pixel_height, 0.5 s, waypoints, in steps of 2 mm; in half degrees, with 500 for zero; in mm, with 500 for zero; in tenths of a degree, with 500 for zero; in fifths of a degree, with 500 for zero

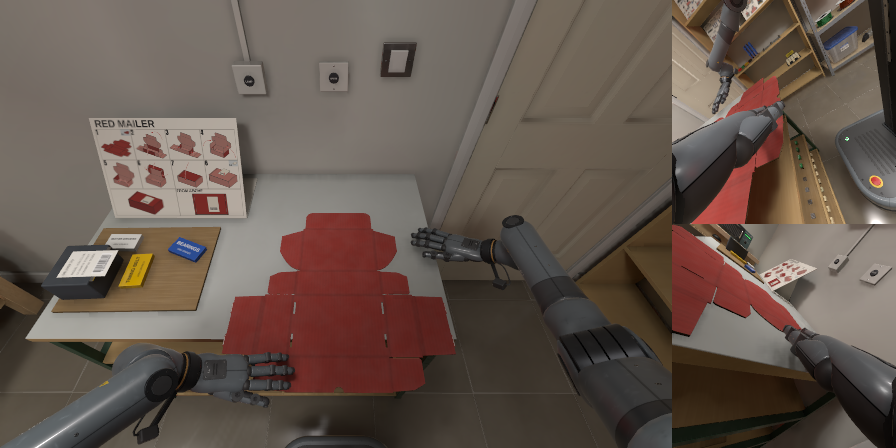R 303 736 475, -25 95 16, -80 -30 52, 28, tips 58 103 74, 33 143 96, 6 152 102, -22 144 97. L -197 707 136, 7 100 1, -98 7 -19, 28, tips 58 -103 74, 33 -143 96, 6 -153 102, -22 -144 97. Base. Head 0 50. Camera 1516, 0 76 64, 100 0 0

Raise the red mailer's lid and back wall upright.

R437261388501498501499t500501500i500500500m500499500r500500500 L248396382500503499500t500499500i500500500m500500500r500500500 B500500500 E500500
